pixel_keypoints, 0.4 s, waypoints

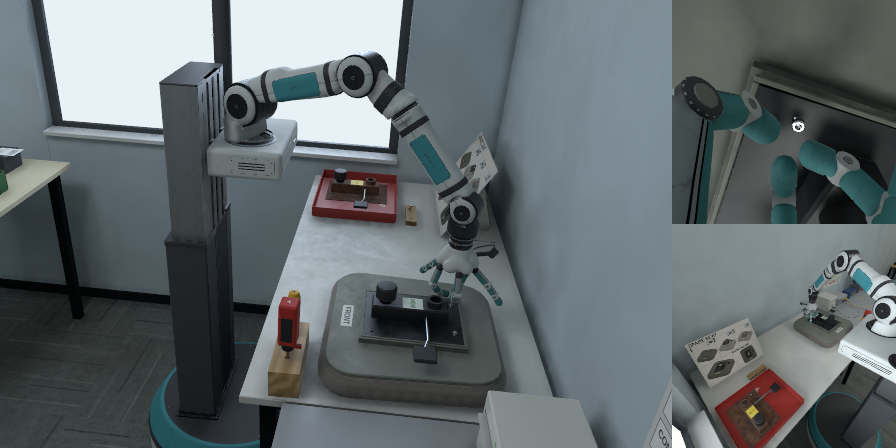R 301 185 1512, -5 89 45, -64 32 -70, 20, tips 0 -18 133, 112 -37 129, 11 15 133, -10 14 132, -112 -36 130. Base. Camera 948, 5 -89 -45

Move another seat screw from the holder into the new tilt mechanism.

R611497578606548579604560572t500501500i500500500m500500500r500500500l500500501 B500500500
